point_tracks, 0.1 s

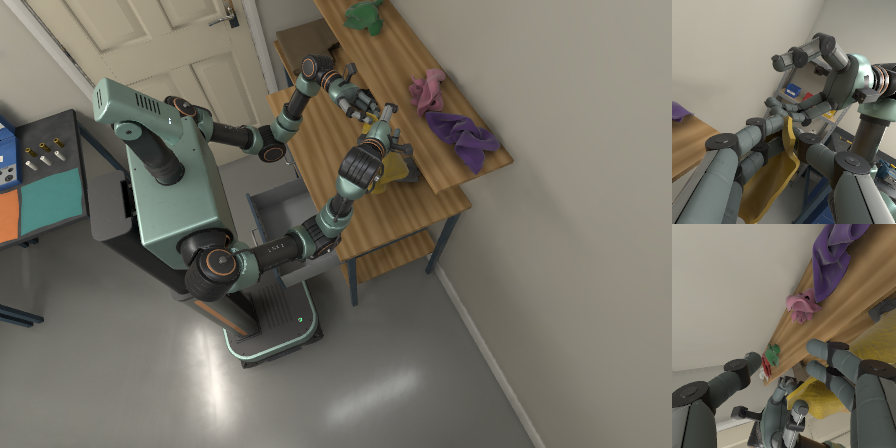R 143 -257 964, 40 -60 69, 1 76 65, 42, tips 0 -30 145, 12 29 147, -12 29 147. L 91 -277 1010, 61 71 -35, -74 36 -57, 0, tips 0 11 147, 12 -8 149, -12 -5 147. Base. Camera 2148, -6 -44 -90
0: (376.6, 142.1, 0.880)
1: (393.2, 108.4, 0.943)
2: (391.2, 131.6, 0.984)
3: (0.000, -0.030, 0.145)
4: (0.012, 0.029, 0.147)
5: (-0.012, 0.029, 0.147)
10: (341.3, 90.5, 1.052)
11: (367.0, 118.2, 1.005)
12: (372.3, 116.6, 1.016)
13: (0.000, 0.011, 0.147)
14: (0.012, -0.008, 0.149)
15: (-0.012, -0.005, 0.147)
base: (0.000, 0.000, 0.000)

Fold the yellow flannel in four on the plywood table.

0: (376.2, 142.6, 0.878)
1: (392.9, 108.8, 0.941)
2: (390.9, 132.0, 0.981)
10: (341.3, 90.5, 1.052)
11: (367.0, 118.3, 1.004)
12: (372.3, 116.7, 1.016)
13: (0.000, -0.015, 0.133)
14: (0.012, 0.014, 0.137)
15: (-0.012, 0.015, 0.138)
